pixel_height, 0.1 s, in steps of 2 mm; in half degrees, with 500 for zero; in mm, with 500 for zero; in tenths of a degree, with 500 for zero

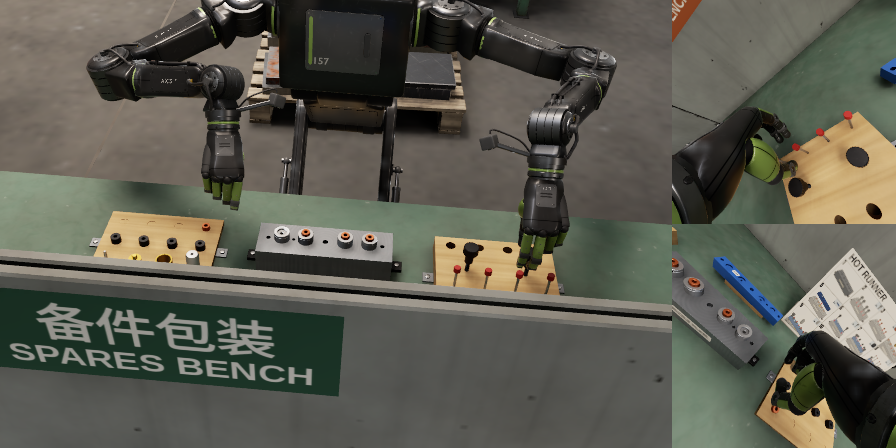R -157 957 1093, -1 100 -1, 10 -1 -99, 13, tips 17 27 106, 17 67 108, 7 44 74, -9 40 66, -22 39 59. L 371 930 948, 0 100 0, 7 0 100, 37, tips 15 -21 124, 24 -73 125, 6 -72 125, -10 -40 66, -21 -39 59. Base. Camera 1869, 3 68 73, 100 -4 0

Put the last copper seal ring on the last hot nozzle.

R210195453502492499501t500499500i500500500m500500499r500500500l500500500 L523251470500500500499t500500500i500500500m500500500r500500500l500500500 B500500500
